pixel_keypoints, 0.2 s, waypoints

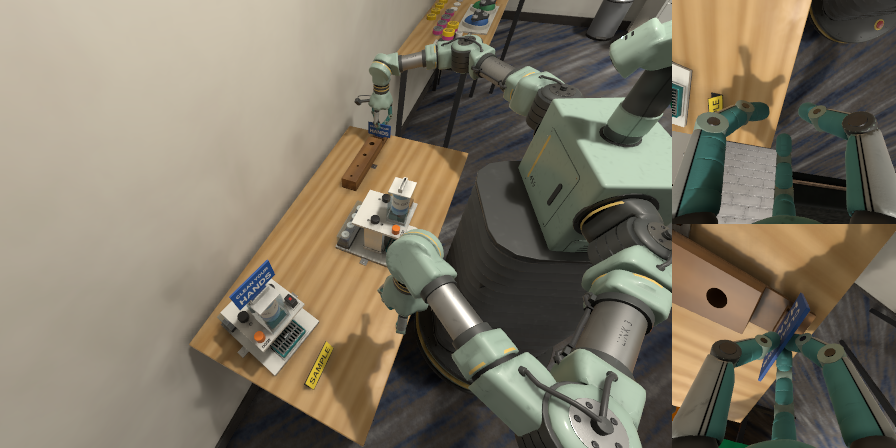R 183 -416 1312, 8 61 79, 44 -73 52, 6, tips 0 -13 147, 7 4 147, -10 6 147. L 146 197 700, 7 61 79, 95 -28 13, 35, tips 0 26 146, 22 -13 146, -22 -13 146. Base. Camera 884, -7 -61 -79

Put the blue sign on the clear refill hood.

R543311499542351502543349497t500514495i490493492m514492492 L570594500576623501551637499i500500500m500500500 B500500500
